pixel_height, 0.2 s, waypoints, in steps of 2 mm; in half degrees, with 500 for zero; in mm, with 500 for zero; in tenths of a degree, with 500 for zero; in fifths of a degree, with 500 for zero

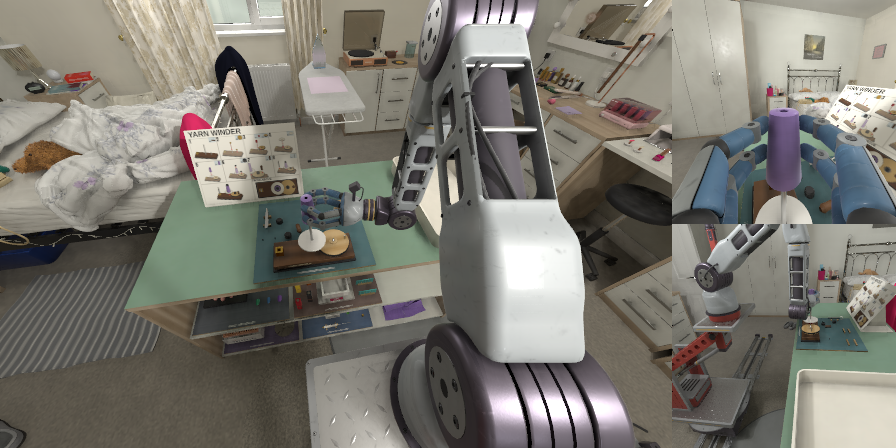R -75 436 441, -100 0 7, 7 -3 100, 28, tips 18 -21 148, 18 22 148, -18 24 148, -18 -25 148. Base. Head -10 49. Camera 1456, 0 75 66, 100 0 0

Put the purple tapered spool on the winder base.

R308207509500500500485t500505499i500491497m500485495r500516495 E500500
